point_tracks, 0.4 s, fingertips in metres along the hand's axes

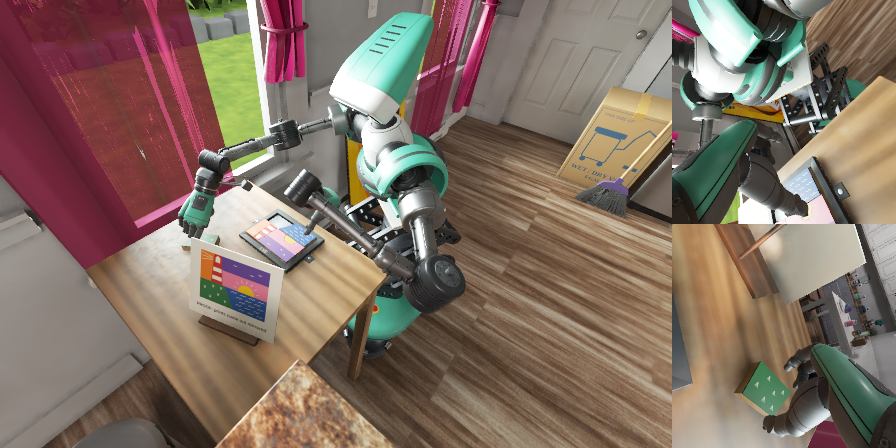R -397 32 920, -36 63 69, -10 71 -70, 47, tips 15 4 125, 15 89 126, 7 44 74, -10 40 66, -21 39 59. L -40 -7 858, -26 56 79, -65 51 -57, 62, tips 15 6 125, 15 -99 126, 6 -43 74, -10 -40 66, -21 -39 60. Base. Camera 1532, 3 -71 -70
0: (202.0, 206.6, 0.838)
1: (203.7, 225.7, 0.944)
2: (194.5, 242.5, 0.897)
3 thumb: (0.015, 0.004, 0.125)
4 index: (0.015, 0.089, 0.126)
5 middle: (0.007, 0.044, 0.074)
6 ring: (-0.010, 0.040, 0.066)
7 little: (-0.021, 0.039, 0.059)
10: (331.4, 192.5, 0.763)
11: (309.9, 228.0, 0.835)
12: (330.3, 212.9, 0.881)
13 thumb: (0.015, 0.006, 0.125)
14 index: (0.015, -0.099, 0.126)
15 middle: (0.006, -0.043, 0.074)
16 ring: (-0.010, -0.040, 0.066)
17 little: (-0.021, -0.039, 0.060)
base: (0.000, 0.000, 0.000)

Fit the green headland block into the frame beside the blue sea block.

0: (204.3, 213.2, 0.856)
1: (205.7, 231.2, 0.962)
2: (196.8, 248.0, 0.915)
4 index: (0.015, 0.090, 0.126)
5 middle: (0.007, 0.043, 0.073)
7 little: (-0.021, 0.039, 0.058)
10: (331.2, 192.5, 0.763)
11: (309.8, 228.0, 0.835)
12: (330.1, 213.0, 0.881)
13 thumb: (0.015, 0.005, 0.125)
16 ring: (-0.010, -0.040, 0.065)
17 little: (-0.022, -0.039, 0.059)
